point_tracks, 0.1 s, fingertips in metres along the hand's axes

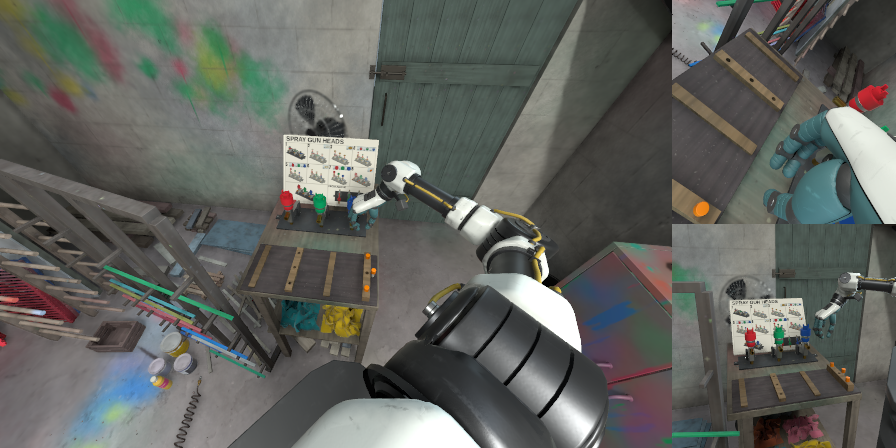R 90 6 780, 1 70 71, -100 -3 3, 18, tips 15 30 125, 23 63 125, 6 63 125, -10 40 67, -21 39 59. Base. Head -40 45. Camera 1538, 0 -70 -71
0: (364.6, 197.2, 0.694)
1: (367.1, 225.0, 0.779)
2: (356.0, 224.7, 0.780)
3 thumb: (0.015, 0.030, 0.125)
4 index: (0.023, 0.063, 0.125)
5 middle: (0.006, 0.063, 0.125)
6 ring: (-0.010, 0.040, 0.067)
7 little: (-0.021, 0.039, 0.059)
base: (0.000, 0.000, 0.000)
head: (-0.693, 0.790)

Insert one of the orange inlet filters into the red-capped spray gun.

0: (369.8, 216.6, 0.695)
1: (371.5, 241.1, 0.783)
2: (360.8, 243.0, 0.778)
5 middle: (0.006, 0.064, 0.125)
